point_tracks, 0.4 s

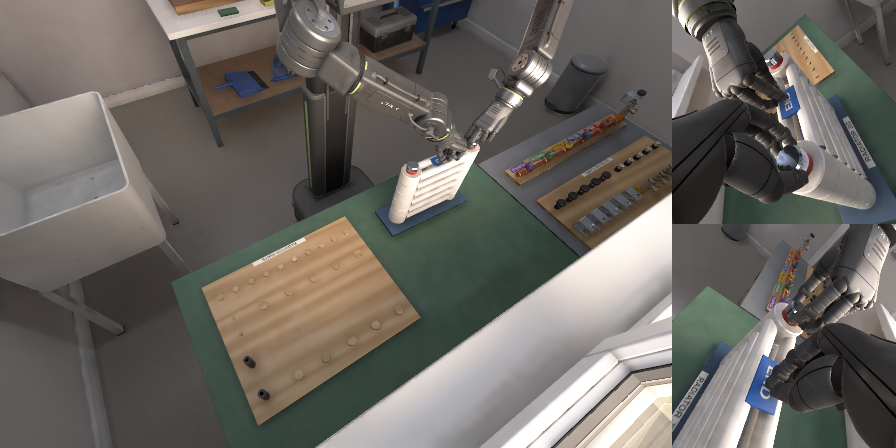R 286 -175 866, -3 55 84, 94 -26 20, 0, tips 12 37 103, 20 39 104, 4 38 103, -8 36 47, -18 35 43. L 377 -227 886, -2 54 84, 75 -55 37, 21, tips 16 -23 104, 22 -58 105, 5 -56 105, -9 -36 47, -19 -35 43. Base. Camera 1642, 2 -54 -84
0: (456.9, 121.5, 0.766)
1: (438.4, 158.6, 0.864)
2: (444.9, 156.9, 0.868)
3: (0.012, 0.037, 0.103)
4: (0.020, 0.039, 0.104)
5: (0.004, 0.038, 0.103)
6: (-0.008, 0.036, 0.047)
7: (-0.018, 0.035, 0.043)
10: (491.4, 103.0, 0.785)
11: (476.8, 136.7, 0.894)
12: (468.1, 143.6, 0.878)
13: (0.016, -0.023, 0.104)
14: (0.022, -0.058, 0.105)
15: (0.005, -0.056, 0.105)
16: (-0.009, -0.036, 0.047)
17: (-0.019, -0.035, 0.043)
base: (0.000, 0.000, 0.000)

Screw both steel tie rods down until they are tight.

0: (457.4, 122.3, 0.767)
1: (438.9, 159.2, 0.865)
2: (445.4, 157.5, 0.869)
3: (0.014, 0.052, 0.097)
4: (0.017, 0.033, 0.101)
5: (0.004, 0.034, 0.100)
10: (491.8, 103.6, 0.785)
11: (475.6, 138.5, 0.891)
12: (470.0, 142.8, 0.881)
13: (0.007, -0.056, 0.088)
14: (0.017, -0.037, 0.098)
15: (0.004, -0.042, 0.098)
17: (-0.018, -0.035, 0.043)
base: (0.000, 0.000, -0.001)
